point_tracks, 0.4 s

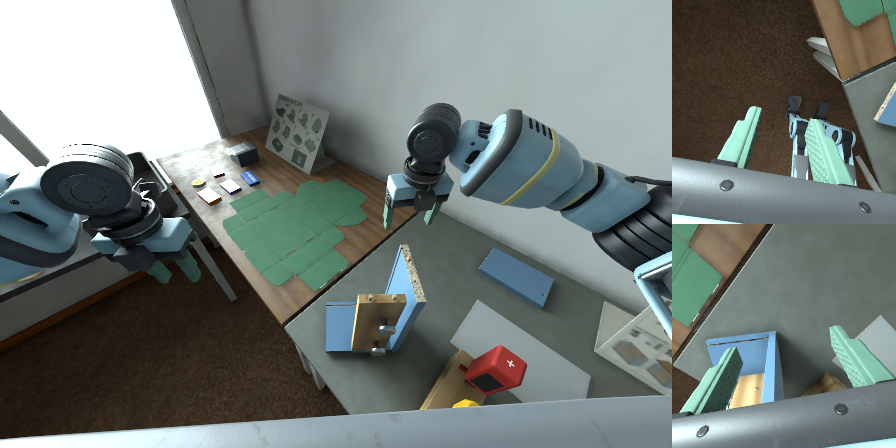R 164 -6 509, 5 65 75, 99 -13 5, 85. L -288 93 411, 0 72 70, 100 -4 4, 44. Base. Head -3 45. Camera 1376, 0 -71 -70
0: (419.7, 177.6, 0.418)
1: (384.6, 223.3, 0.506)
2: (429.7, 217.3, 0.511)
10: (138.2, 228.1, 0.328)
11: (196.0, 273.0, 0.413)
12: (160.2, 274.6, 0.410)
base: (0.000, 0.000, 0.000)
head: (-0.052, 0.778)

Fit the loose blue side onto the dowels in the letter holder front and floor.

0: (456.2, 182.3, 0.447)
1: (415.1, 217.6, 0.554)
2: (468.6, 223.2, 0.526)
10: (138.3, 228.1, 0.328)
11: (196.0, 273.0, 0.413)
12: (160.3, 274.6, 0.410)
